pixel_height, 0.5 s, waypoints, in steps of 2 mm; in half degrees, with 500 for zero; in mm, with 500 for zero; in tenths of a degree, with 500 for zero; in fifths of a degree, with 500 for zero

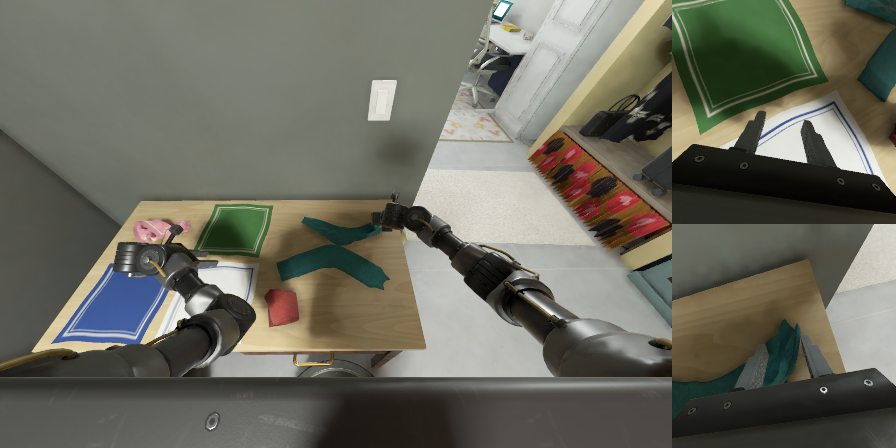R 187 705 565, 2 82 57, 100 0 -3, 47. L -428 667 371, 38 82 43, 79 -5 -61, 50. Base. Head 0 52. Camera 1513, 0 79 61, 100 0 0

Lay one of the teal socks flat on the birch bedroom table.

R401230452491500500503 L208258423 B500500500
